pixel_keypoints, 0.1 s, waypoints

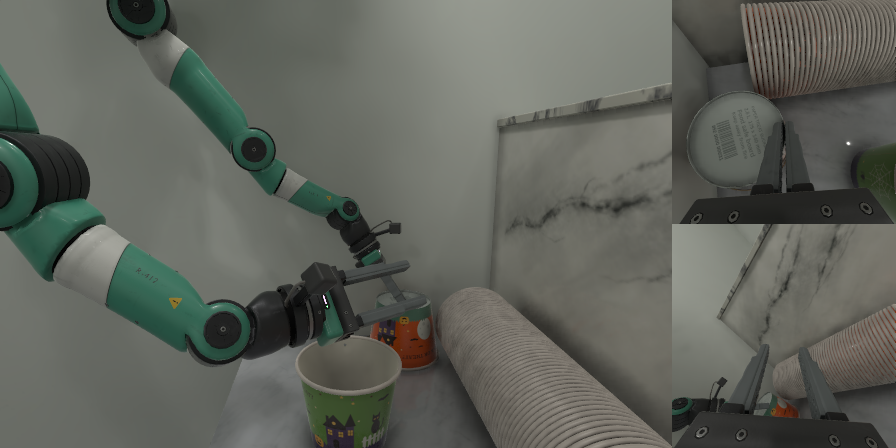R 94 80 495, 89 -14 44, 34 84 -42, 40. L 151 178 835, 56 83 -4, -13 4 -99, 3. Base. Camera 473, -1 -98 -18

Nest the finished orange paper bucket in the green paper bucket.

R489620500561559499579620499 L536551500567618504566617496 B500499500
